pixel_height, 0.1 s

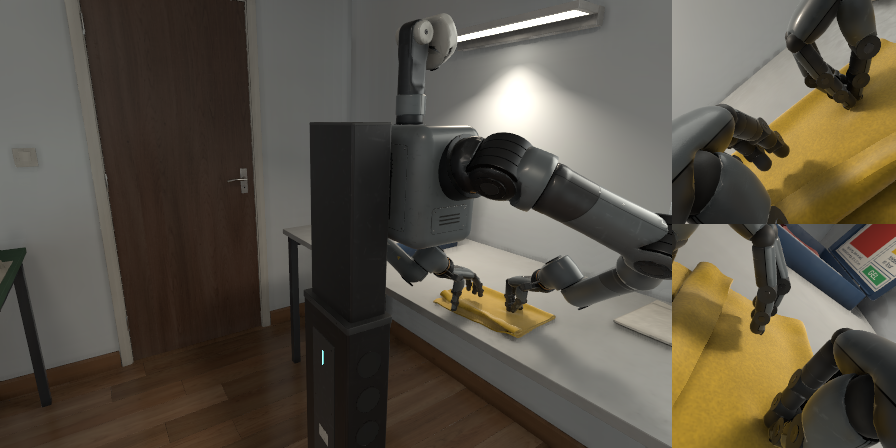R 526 539 1061, -5 98 19, -21 -20 96, 0, tips 16 44 122, 24 51 125, 6 49 124, -13 48 121. L 401 531 1103, 21 97 12, -83 24 -50, 87, tips 17 5 124, 28 -99 124, 6 -99 124, -17 -99 121. Base. Camera 561, 0 26 97, 100 0 0

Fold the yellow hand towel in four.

R512306021t505528486i498480491m500492496r500500500 L465299026501500499501t502501500i500500500m500500500r500501500 B500500500
